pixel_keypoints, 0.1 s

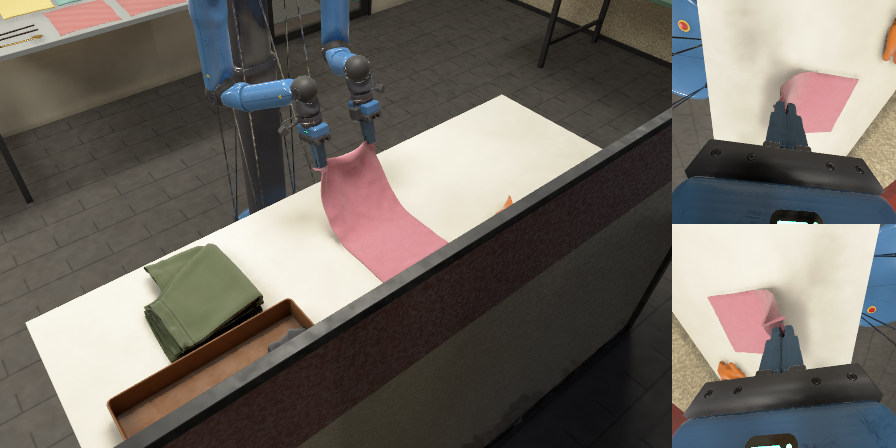R -45 -181 1690, 19 85 49, -60 -29 75, 5. L 104 -264 1777, 19 85 49, 60 30 -74, 3. Base. Camera 1246, 0 -72 -69

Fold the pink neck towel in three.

R471352511482408512475404515 L522317511529372515525371511 B500500500
